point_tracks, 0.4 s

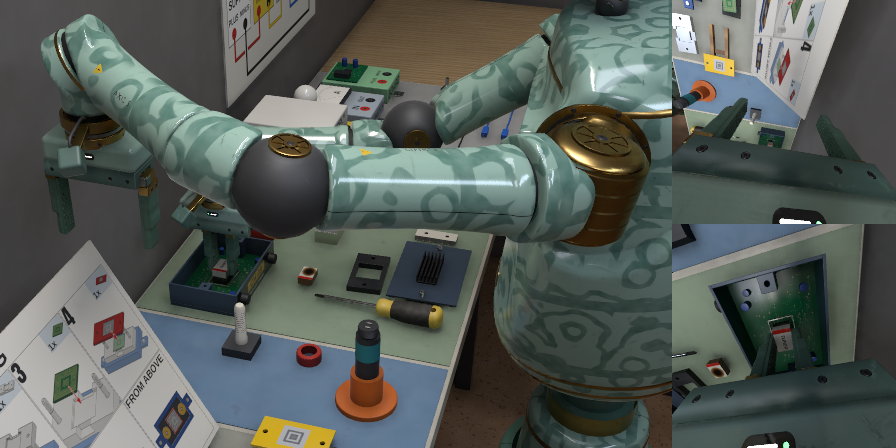R -177 63 1548, -1 85 53, -95 -16 25, 22. L -263 6 1140, -1 85 52, -96 -16 24, 97. Base. Camera 900, 1 -85 -52
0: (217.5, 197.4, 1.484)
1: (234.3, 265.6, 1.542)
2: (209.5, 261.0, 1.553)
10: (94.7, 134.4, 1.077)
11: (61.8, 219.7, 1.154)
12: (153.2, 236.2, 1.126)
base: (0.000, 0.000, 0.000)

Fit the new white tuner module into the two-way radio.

0: (217.8, 204.7, 1.490)
1: (228.6, 271.1, 1.552)
2: (216.8, 269.0, 1.557)
10: (93.0, 135.1, 1.078)
11: (60.4, 220.3, 1.155)
12: (151.7, 236.7, 1.126)
